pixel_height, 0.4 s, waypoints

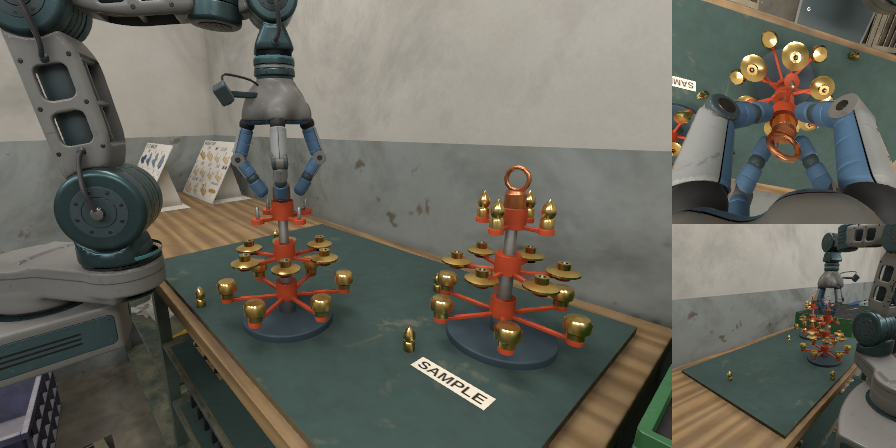R -89 94 576, 0 100 0, -16 0 99, 39, tips 0 -29 157, 29 0 157, 0 29 158, -30 0 157. Base. Camera 339, 0 26 96, 100 1 0

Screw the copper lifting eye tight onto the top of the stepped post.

R280185246500430500489t500505500i496500500m500494500r504500500 B500500500
